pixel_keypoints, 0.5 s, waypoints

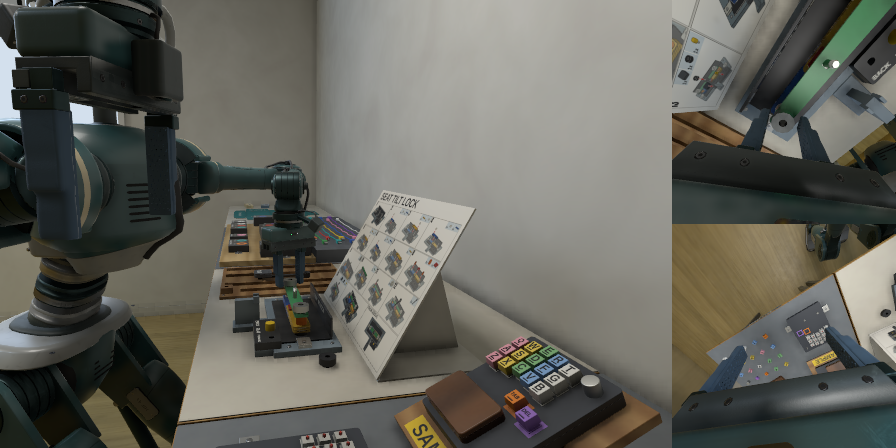R -157 -11 306, -1 99 15, 9 -14 99, 110. L -104 124 934, 0 99 14, -81 8 -58, 40. Base. Camera 332, 1 -99 -15

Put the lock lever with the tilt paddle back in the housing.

R274216499219492500329462500 L452481511442563511465556511 B500500500
